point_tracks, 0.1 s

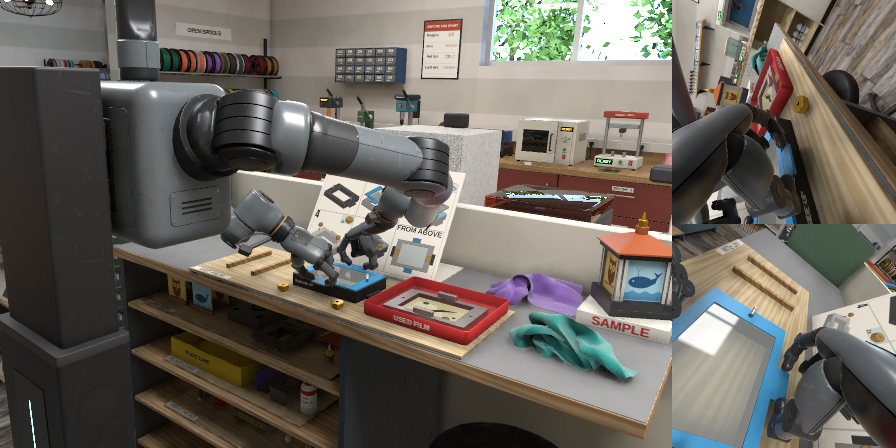R 56 107 1378, -2 97 23, -68 -18 71, 20, tips 17 22 108, 26 72 109, 6 45 63, -14 42 57. L -32 129 1266, 30 75 59, -86 -5 51, 19, tips 17 -22 109, 26 -71 109, 6 -45 64, -14 -42 56. Base. Camera 473, 2 -97 -24
0: (359.5, 218.9, 1.351)
1: (363.6, 268.2, 1.364)
2: (352.2, 264.3, 1.392)
3: (0.017, 0.022, 0.108)
4: (0.026, 0.072, 0.109)
5: (0.006, 0.045, 0.063)
6: (-0.014, 0.042, 0.057)
10: (303.2, 241.0, 1.196)
11: (313.5, 278.9, 1.276)
12: (328.3, 280.7, 1.256)
13: (0.017, -0.022, 0.109)
14: (0.026, -0.071, 0.109)
15: (0.006, -0.045, 0.064)
16: (-0.014, -0.042, 0.056)
base: (0.000, 0.000, 0.000)

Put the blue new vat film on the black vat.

0: (359.5, 218.7, 1.351)
1: (363.7, 268.1, 1.364)
2: (352.1, 264.2, 1.393)
3: (0.017, 0.021, 0.108)
4: (0.026, 0.073, 0.109)
6: (-0.014, 0.043, 0.057)
10: (303.0, 241.2, 1.195)
11: (313.2, 279.1, 1.276)
12: (328.3, 280.9, 1.255)
13: (0.017, -0.021, 0.109)
14: (0.026, -0.072, 0.109)
16: (-0.013, -0.043, 0.057)
